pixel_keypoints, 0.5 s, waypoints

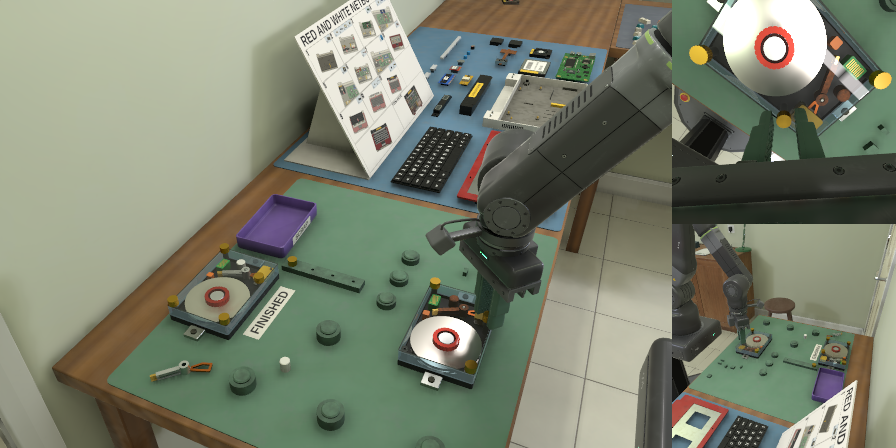R 207 119 798, 2 81 59, -36 -54 76, 21. Base. Camera 616, -2 -81 -59

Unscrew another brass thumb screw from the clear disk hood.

R664525501652637510650621491 B500500500
